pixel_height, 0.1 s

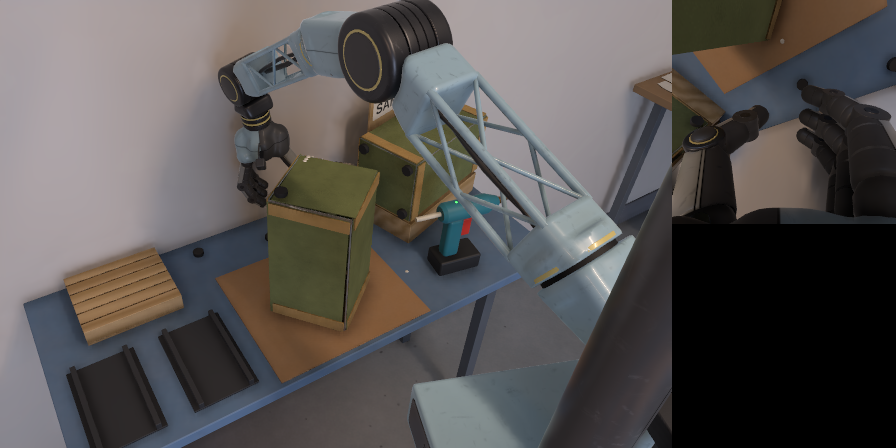R -117 835 1085, 16 99 4, -99 16 -2, 37, tips 0 -31 176, 30 29 178, 0 29 178, -30 29 178. Base. Camera 986, 2 65 76, 100 -3 0

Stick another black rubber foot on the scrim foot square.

R269206099496487510499t500500499i500500500m500500500r500500500 B500500500
